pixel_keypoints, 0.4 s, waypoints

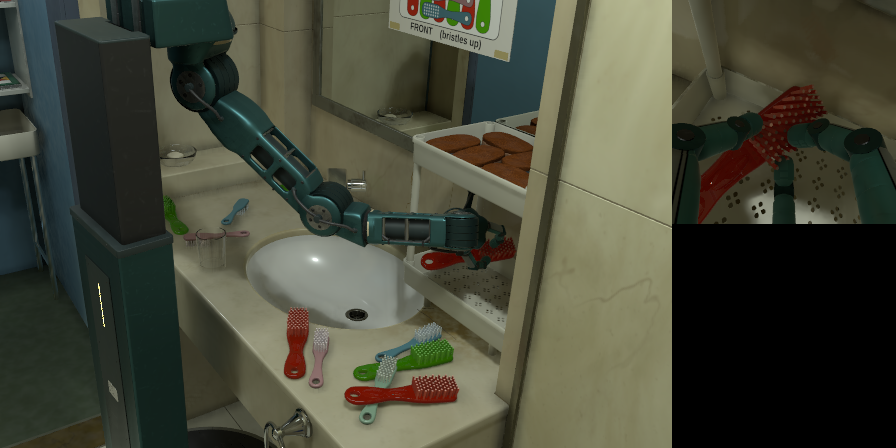R 329 48 1544, 59 31 74, 54 54 -65, 30, tips 0 -29 152, 11 6 147, -24 14 152. Base. Camera 855, 3 -90 -43

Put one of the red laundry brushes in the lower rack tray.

R620513519634529518648538526t500513496i499500499m516489493 B500500500
